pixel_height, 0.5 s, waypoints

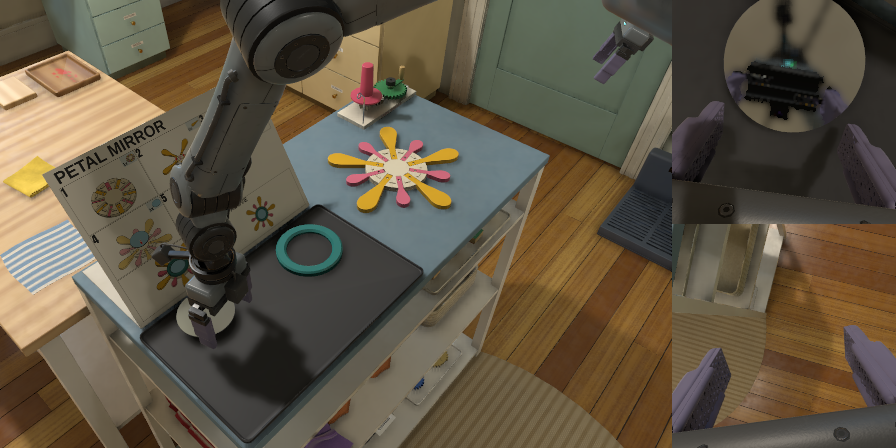R 641 677 1213, -36 93 8, 30 3 95, 94. L -181 775 552, 0 100 0, 45 0 89, 94. Base. Camera 813, 0 71 71, 100 0 0

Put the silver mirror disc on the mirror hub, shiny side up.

R600066136 L220316029500500500500 B500500500
